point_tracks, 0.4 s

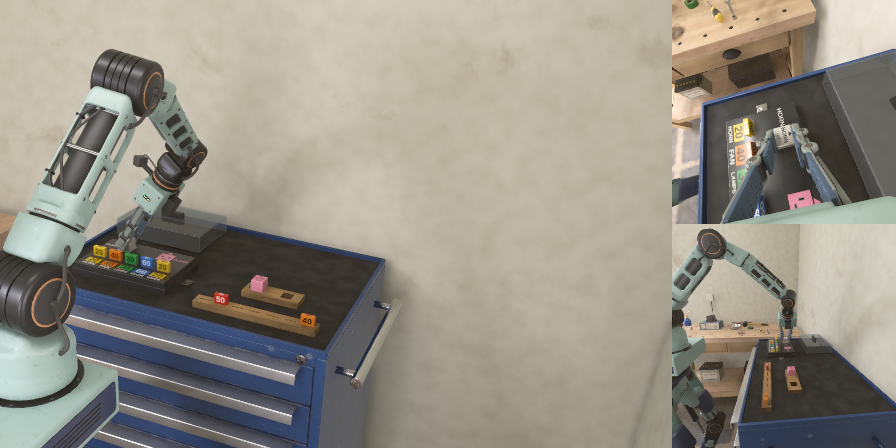R -473 31 1584, -57 68 47, 31 -35 88, 26. Base. Camera 1700, 9 -92 -39
0: (151.5, 200.4, 1.528)
1: (122.1, 240.4, 1.563)
2: (133.8, 233.0, 1.604)
base: (0.000, 0.000, 0.000)

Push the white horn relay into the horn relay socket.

0: (151.6, 199.3, 1.528)
1: (125.9, 237.7, 1.574)
2: (131.0, 234.5, 1.592)
